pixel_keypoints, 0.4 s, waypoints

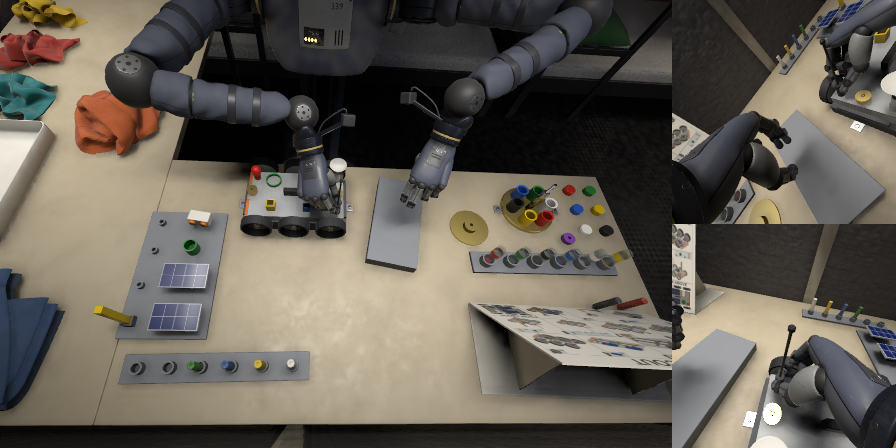R 0 -43 761, 40 52 76, -17 85 -49, 1, tips 18 34 124, 16 57 125, 6 45 62, -11 43 56, -22 42 51. L 176 -75 740, -7 46 89, 41 -79 45, 32, tips 15 -23 124, 24 -70 125, 6 -70 125, -10 -40 66, -21 -39 60. Base. Camera 744, 6 -46 -89

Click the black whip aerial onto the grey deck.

R477422491500466491498473495t503536482i508466479m500500500r500500500l500500500 L591403499577440497571463501t500500500i500500500m500500500r500500500l500500500 B500500500
